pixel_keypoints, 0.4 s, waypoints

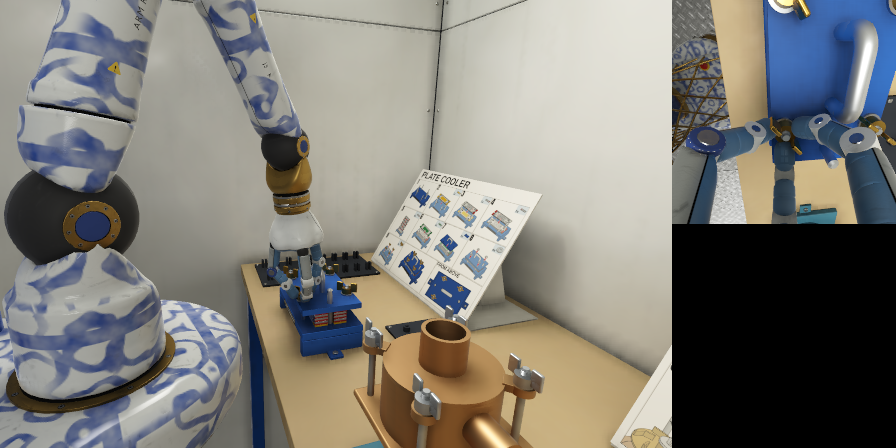R -59 118 674, 8 95 31, 98 -2 -20, 13, tips 0 -15 145, 14 8 146, -10 7 145. Base. Camera 1232, 2 -97 -25

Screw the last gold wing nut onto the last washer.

R459501503464595511469601496t500509496i487493493m510494494 B500500500
